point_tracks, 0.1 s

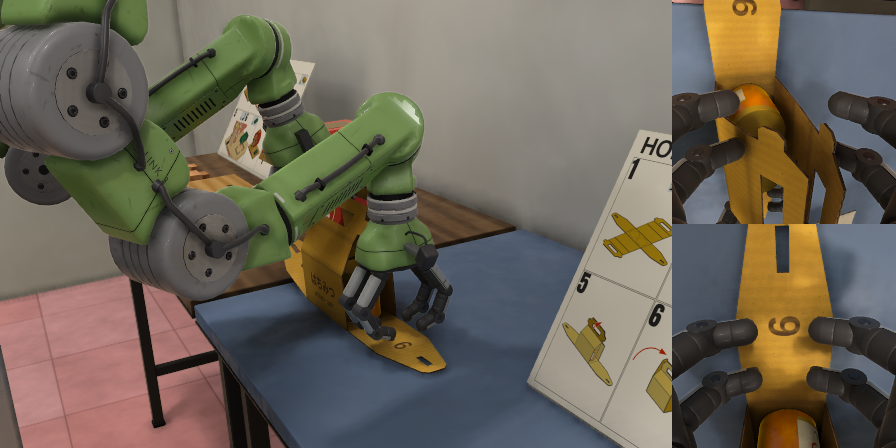R 79 134 972, 8 95 29, -90 19 -39, 30, tips 18 -23 130, 18 23 131, -18 23 130, -18 -23 131. L -16 -21 1127, 36 84 41, 83 -49 28, 54, tips 19 34 135, 18 -35 135, -18 -35 135, -18 35 134. Base. Camera 439, -8 -95 -29
0: (392.7, 239.3, 0.937)
1: (414.9, 325.2, 0.982)
2: (380.6, 335.0, 0.963)
3: (0.018, -0.023, 0.130)
4: (0.018, 0.023, 0.131)
5: (-0.018, 0.023, 0.130)
6: (-0.018, -0.023, 0.131)
10: (291.9, 135.7, 1.078)
11: (344.6, 196.6, 1.137)
12: (302.4, 221.2, 1.117)
13: (0.019, 0.034, 0.135)
14: (0.018, -0.035, 0.135)
15: (-0.018, -0.035, 0.135)
16: (-0.018, 0.035, 0.134)
base: (0.000, 0.000, 0.000)

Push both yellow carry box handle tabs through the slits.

0: (392.3, 241.0, 0.937)
1: (414.8, 326.6, 0.982)
2: (380.4, 336.5, 0.963)
4: (0.018, 0.023, 0.130)
6: (-0.018, -0.023, 0.130)
10: (292.3, 135.5, 1.078)
11: (344.7, 196.5, 1.137)
12: (302.4, 221.1, 1.117)
13: (0.019, 0.035, 0.135)
15: (-0.018, -0.034, 0.135)
16: (-0.018, 0.034, 0.134)
